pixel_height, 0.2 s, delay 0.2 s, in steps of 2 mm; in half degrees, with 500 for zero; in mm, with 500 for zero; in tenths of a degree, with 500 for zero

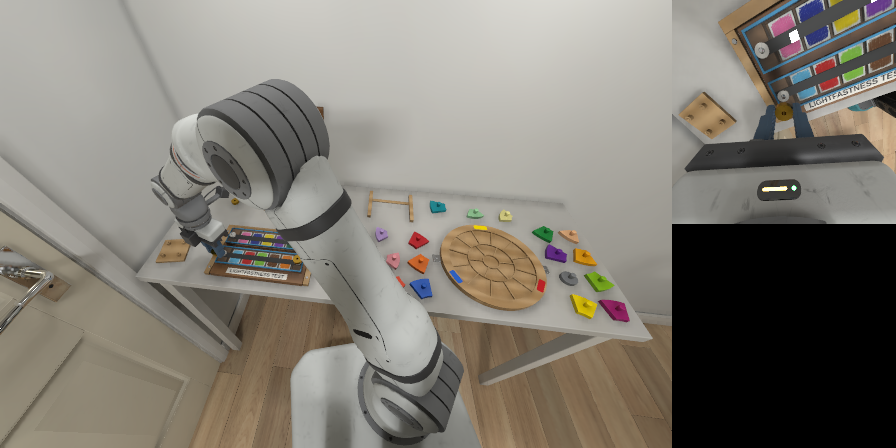R -325 559 393, -1 100 0, 90 1 -44, 24. Base. Camera 1444, 0 75 66, 100 0 0

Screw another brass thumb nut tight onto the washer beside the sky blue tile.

R215250441500500500490
